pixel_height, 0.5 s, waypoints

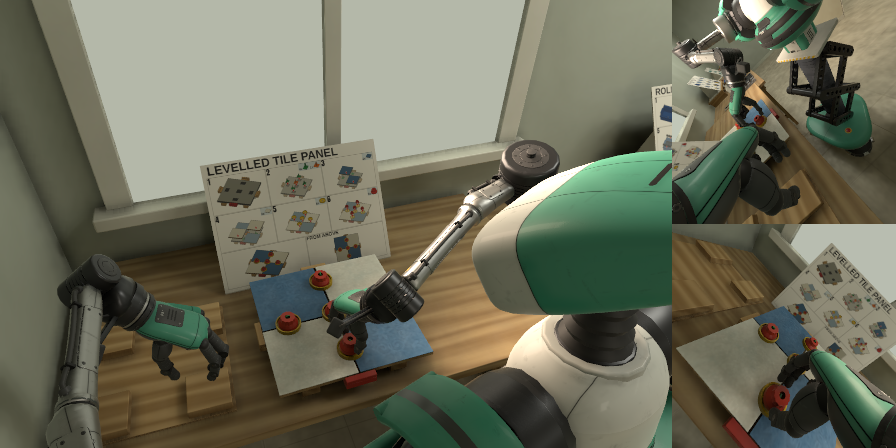R 24 713 591, 1 100 0, -55 0 83, 37, tips 15 21 124, 24 73 125, 7 72 125, -10 40 62, -22 40 56. L -230 642 466, -1 100 1, -99 -1 -14, 42, tips 15 -18 124, 24 -75 126, 6 -75 125, -10 -40 66, -21 -39 60. Base. Camera 798, 0 60 80, 100 0 0

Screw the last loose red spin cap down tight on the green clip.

R349338085499385499500t500500500i500499500m500500500r500500503l500500502 L192370157500500500499t499500500i500500500r500499499l500500500 B500500500
